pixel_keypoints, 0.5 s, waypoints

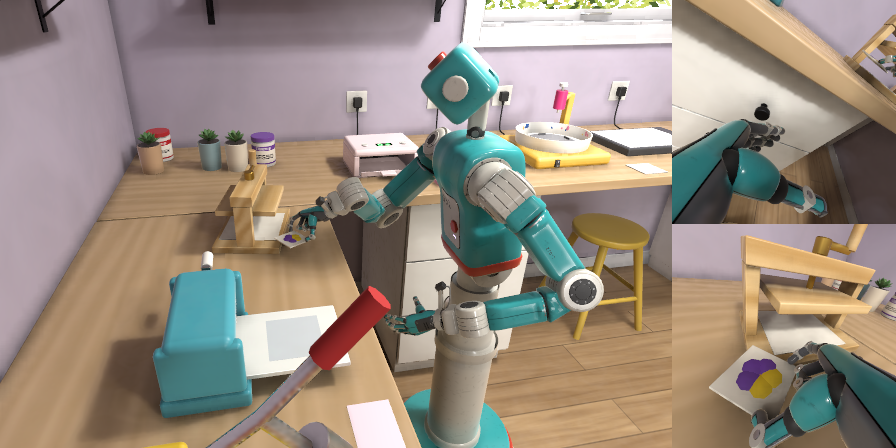R -90 28 1092, -47 88 -5, -69 -33 65, 35, tips 11 -1 74, 10 60 73, 4 29 42, -6 27 38, -14 27 35. L 145 187 1030, -38 -24 89, 83 -52 22, 63, tips 10 8 81, 14 -69 82, 3 -70 83, -8 -70 80, -19 -69 68. Camera 1360, 0 -89 -45

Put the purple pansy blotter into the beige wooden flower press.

R491442519465506538459496534t501517498i501485497m500501499r499501500l500501499 L595661500579609500549641500
